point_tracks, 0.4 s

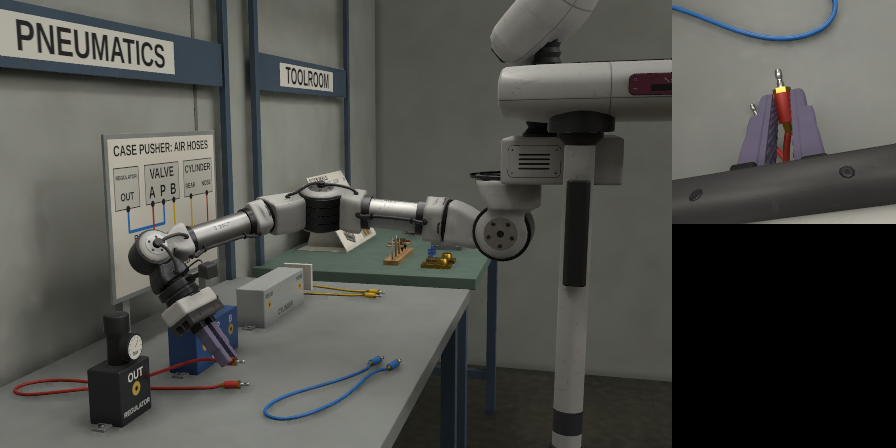R -188 227 1245, 60 80 -8, -31 14 -94, 13. Base. Camera 468, -1 -99 -14
0: (184.5, 299.1, 1.255)
1: (229.5, 352.6, 1.261)
2: (221.0, 358.4, 1.230)
base: (0.000, 0.000, 0.000)

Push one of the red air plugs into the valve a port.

0: (193.7, 291.3, 1.283)
1: (231.5, 347.2, 1.257)
2: (223.2, 350.2, 1.242)
